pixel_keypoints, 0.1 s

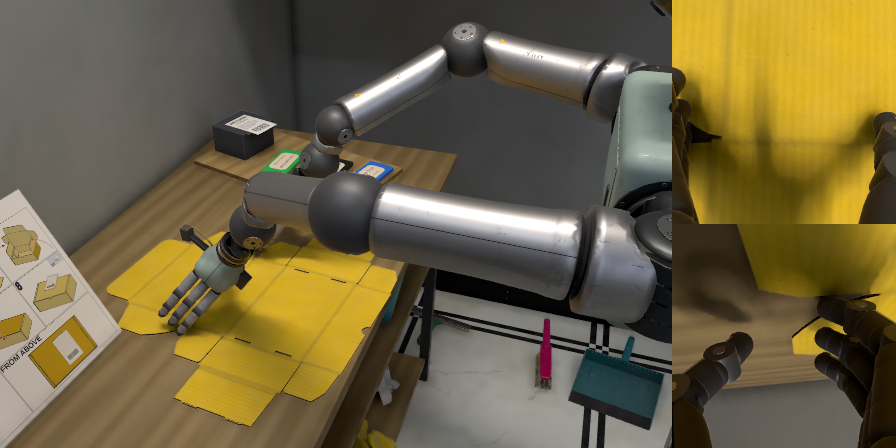R -152 13 1416, -52 57 64, -44 47 -77, 44, tips 0 -32 145, 23 32 148, 0 30 147, -23 30 147. L -254 133 1241, -51 56 66, 45 -48 76, 126, tips 0 76 145, 23 -74 147, 0 -74 147, -23 -78 145. Base. Camera 799, -2 -84 -54

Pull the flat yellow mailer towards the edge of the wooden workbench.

R468467497448505497434528498t500500500i500497499m500500500r500500500 L403564494398582495354650494t500500500r500506502 B500500500
